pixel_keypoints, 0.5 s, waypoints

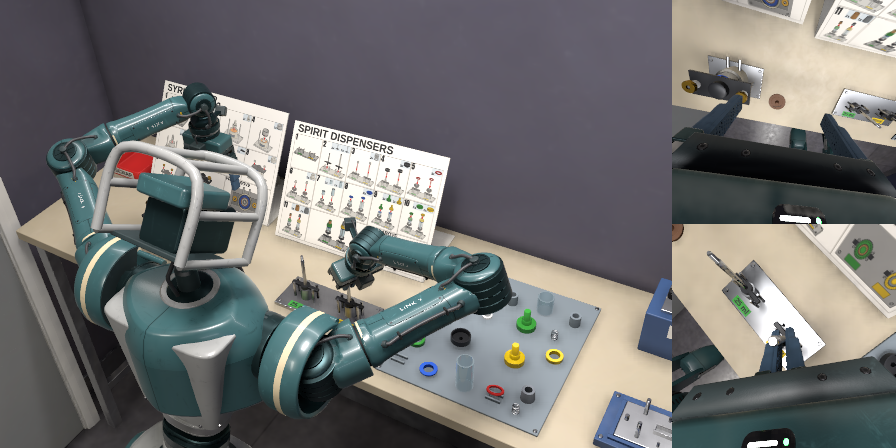R 27 130 1746, -18 42 89, 87 -36 35, 7. L -283 -109 1862, 7 78 62, 85 28 -45, 110. Base. Camera 2175, -7 -78 -62

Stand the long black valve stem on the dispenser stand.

R522556500502593498520581502 L370365500 B500500500
